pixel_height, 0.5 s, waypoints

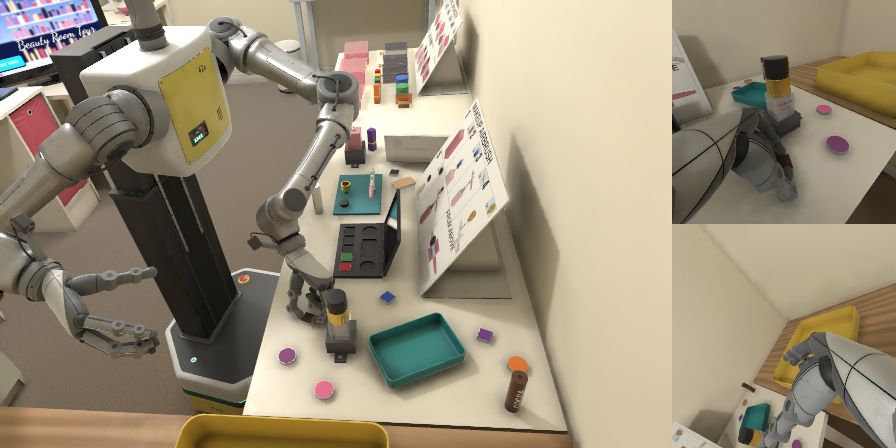R -334 494 450, 91 30 28, 24 17 -95, 104, tips 9 -10 133, 25 112 135, 7 113 135, -11 113 131. L -141 770 620, -20 87 -46, -91 1 42, 10, tips 17 -32 122, 18 -69 124, 7 -47 80, -11 -44 71. Base. Camera 778, -7 64 77, 99 10 0

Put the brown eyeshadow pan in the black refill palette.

R147301284 L306316015500500500496t500498499i500502499m500500495r500499495 B500500500
